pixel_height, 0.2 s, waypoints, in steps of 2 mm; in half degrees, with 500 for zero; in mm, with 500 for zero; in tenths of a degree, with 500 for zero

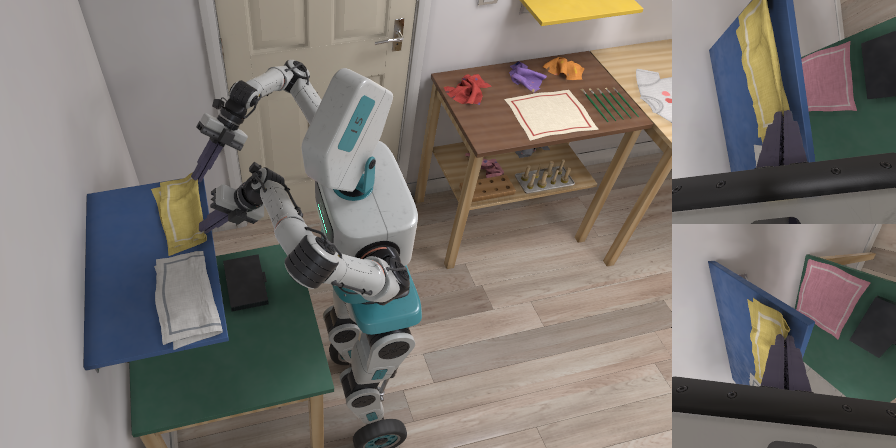R -370 1211 1203, -51 69 -51, 72 67 18, 2. L -324 1210 1019, -69 72 10, 72 67 17, 2. Base. Camera 2419, 1 76 65, 100 -1 0

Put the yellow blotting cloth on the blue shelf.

R197175605500500500505 L204225605500500500509 B500500500
